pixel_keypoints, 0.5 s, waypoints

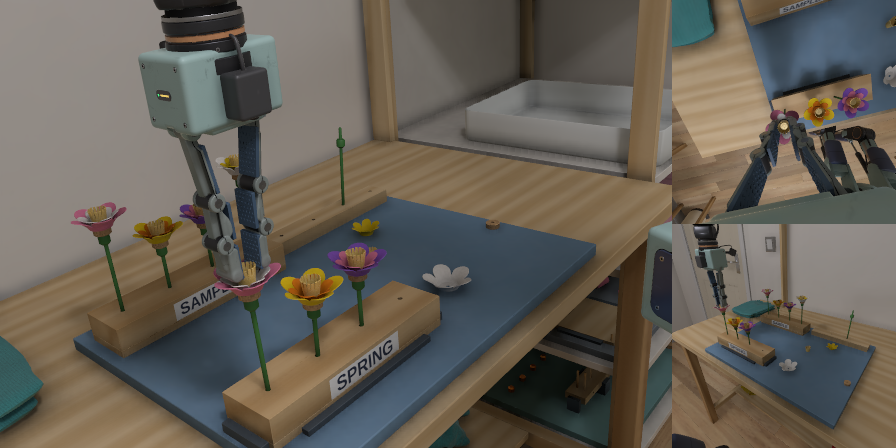R -85 24 619, 9 91 40, 68 -35 65, 19. Base. Camera 470, -10 -91 -40

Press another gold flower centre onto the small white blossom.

R386340498392545500421524496 B500500500
